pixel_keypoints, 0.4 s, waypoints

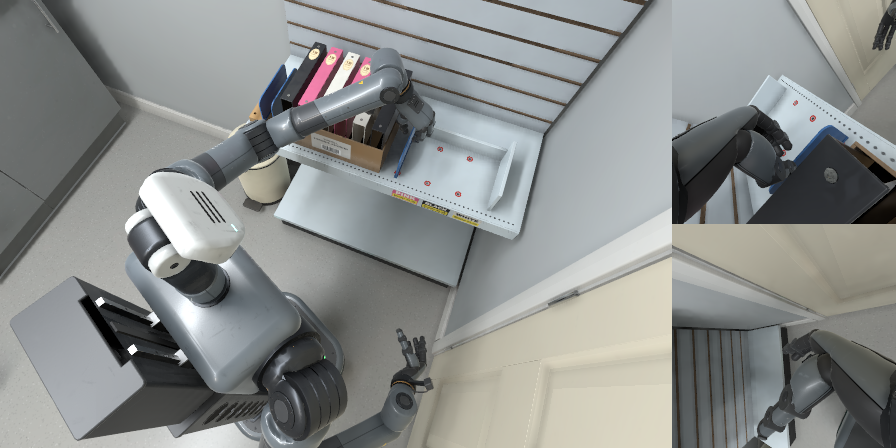R 212 327 1107, -9 -82 56, 60 40 69, 96, tips 17 -13 122, 29 106 123, 6 107 125, -18 107 121. L 205 -248 1049, 4 22 98, -86 -49 14, 15, tips 17 -31 123, 25 -63 125, 6 -62 125, -14 -60 120. Base. Camera 1752, 0 -41 -91

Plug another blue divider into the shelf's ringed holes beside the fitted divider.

R581733500562661500581673500 L572296410562325423577335420t499500500i500500500m500499500r500498500 B500500500
